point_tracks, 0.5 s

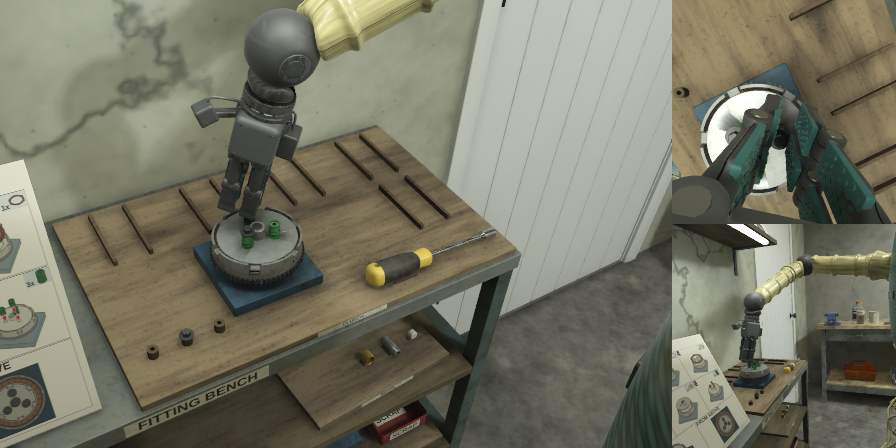R -126 -37 986, -29 70 65, 18 -63 76, 16. Base. Camera 747, 6 -76 -65
0: (260.3, 124.6, 0.908)
1: (236.8, 203.8, 0.972)
2: (244.3, 187.7, 0.999)
base: (0.000, 0.000, 0.000)

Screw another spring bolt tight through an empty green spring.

0: (259.6, 126.9, 0.909)
1: (238.1, 201.4, 0.981)
2: (243.0, 192.5, 0.996)
